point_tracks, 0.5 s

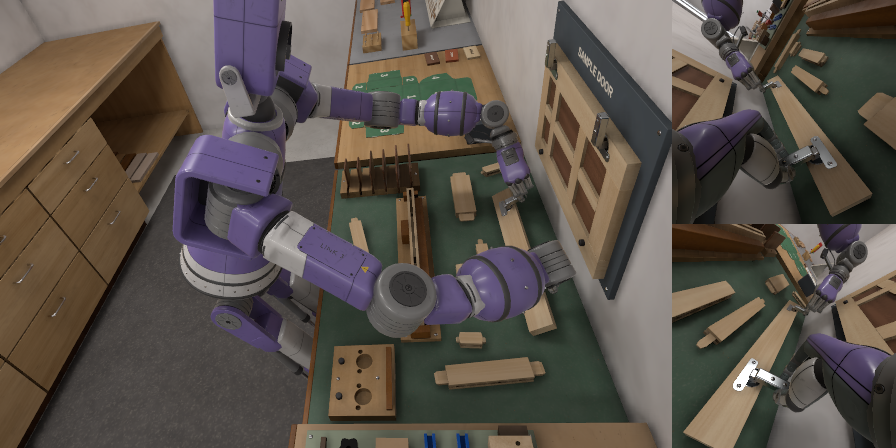R 470 130 980, 52 64 56, 7 -69 72, 4, tips 16 34 124, 16 62 126, 7 44 65, -10 41 57. L 490 -79 1197, 53 64 56, 7 -69 72, 5, tips 16 -33 124, 16 -61 126, 7 -44 65, -10 -41 57. Base. Camera 908, -19 -72 -67
0: (535.6, 248.8, 0.912)
1: (552.0, 286.9, 0.971)
2: (549.1, 278.3, 0.988)
3: (0.016, 0.034, 0.124)
4: (0.016, 0.062, 0.126)
5: (0.007, 0.044, 0.065)
6: (-0.010, 0.041, 0.057)
10: (505.1, 161.0, 1.129)
11: (518.2, 190.5, 1.205)
12: (520.3, 196.4, 1.188)
13: (0.016, -0.033, 0.124)
14: (0.016, -0.061, 0.126)
15: (0.007, -0.044, 0.065)
16: (-0.010, -0.041, 0.057)
base: (0.000, 0.000, 0.000)

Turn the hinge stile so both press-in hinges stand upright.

0: (525.2, 244.3, 0.904)
1: (539.4, 282.9, 0.967)
2: (537.1, 275.7, 0.981)
3: (0.016, 0.043, 0.121)
4: (0.017, 0.051, 0.122)
5: (0.007, 0.045, 0.063)
6: (-0.011, 0.042, 0.056)
10: (496.4, 156.3, 1.122)
11: (508.1, 187.5, 1.199)
12: (509.7, 192.3, 1.185)
13: (0.016, -0.043, 0.121)
14: (0.018, -0.047, 0.121)
15: (0.007, -0.045, 0.063)
16: (-0.010, -0.043, 0.056)
